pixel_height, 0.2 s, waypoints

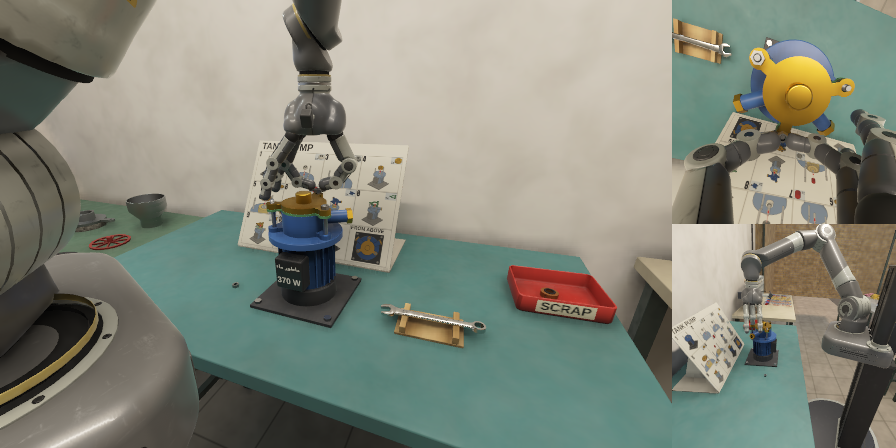R -41 164 622, -2 100 0, -99 -2 14, 6, tips 0 -17 158, 30 95 176, 0 12 160, -30 94 176. Camera 371, -1 36 93, 100 2 0

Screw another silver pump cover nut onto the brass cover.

R316188206499500500505t500497500i500500500m500503500r500500500
